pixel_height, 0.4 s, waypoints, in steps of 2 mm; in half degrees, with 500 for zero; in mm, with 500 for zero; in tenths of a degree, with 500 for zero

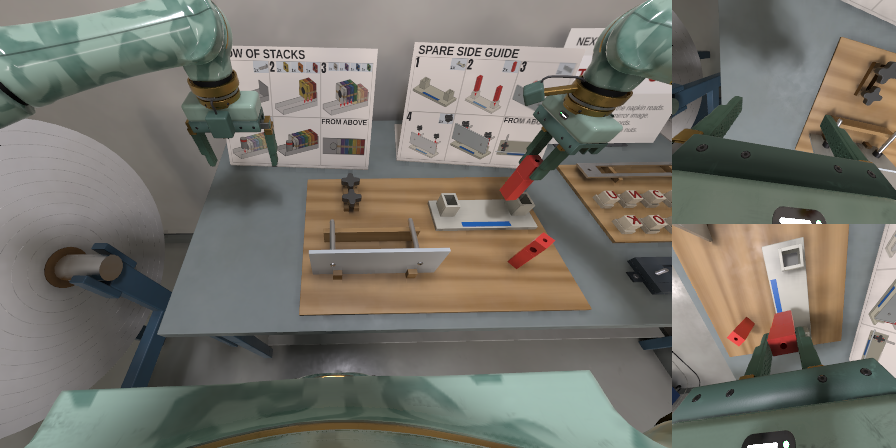R 380 329 361, -1 100 -1, -7 0 100, 32. L -182 327 381, -1 100 -1, 100 1 3, 110. Base. Camera 1385, 0 82 57, 100 0 0

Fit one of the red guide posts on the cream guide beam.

R552163514500503499494 L242157529 B500500500
